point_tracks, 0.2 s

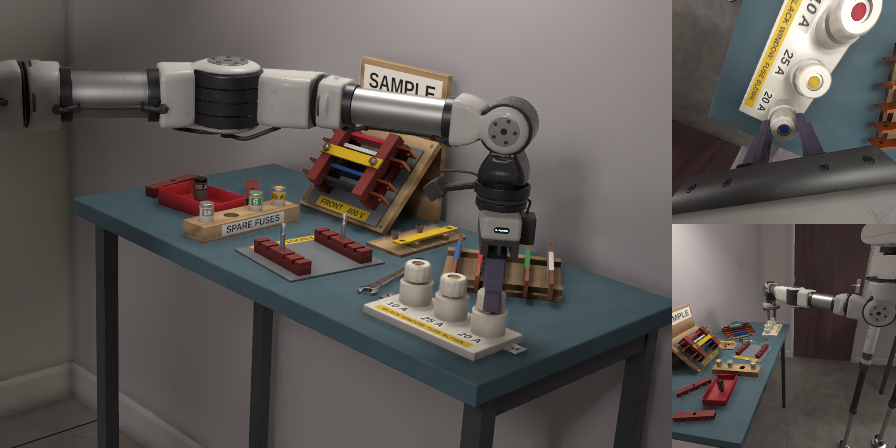R 199 93 1437, -6 95 30, 9 -29 95, 33. Camera 573, 5 -95 -30
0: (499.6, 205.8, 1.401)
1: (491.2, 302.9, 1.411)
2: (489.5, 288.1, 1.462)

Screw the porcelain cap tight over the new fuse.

0: (499.5, 206.6, 1.401)
1: (490.1, 306.6, 1.401)
2: (490.3, 286.0, 1.472)
